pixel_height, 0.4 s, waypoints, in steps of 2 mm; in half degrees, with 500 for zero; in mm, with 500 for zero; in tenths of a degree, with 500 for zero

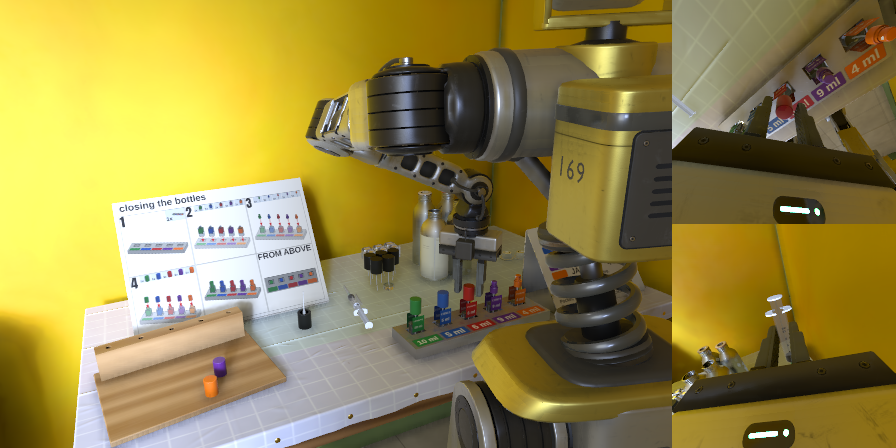R 536 248 1137, -11 2 99, 99 0 11, 15. L 246 456 934, 1 100 0, 86 -1 -50, 32. Base. Camera 1293, -1 31 95, 100 4 0

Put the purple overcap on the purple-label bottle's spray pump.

R578158523500499500485 L446268443500487500500 B500500500
